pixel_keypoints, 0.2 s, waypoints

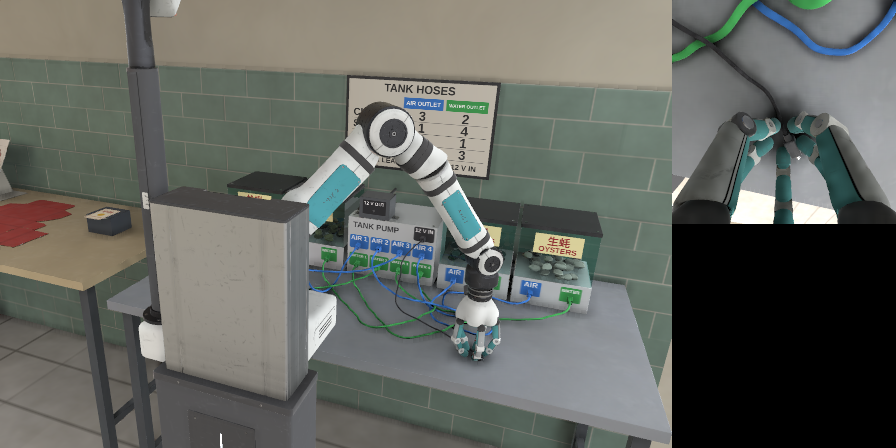R 344 316 1322, -2 94 34, 59 28 -75, 28, tips 0 -20 147, 20 -7 147, 14 18 147, -14 17 147, -20 -7 147. Base. Camera 751, 2 -94 -34

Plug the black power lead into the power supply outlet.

R640624500628681498640691503t500506500i494502499m500501500r506493500l508502500 B500500500
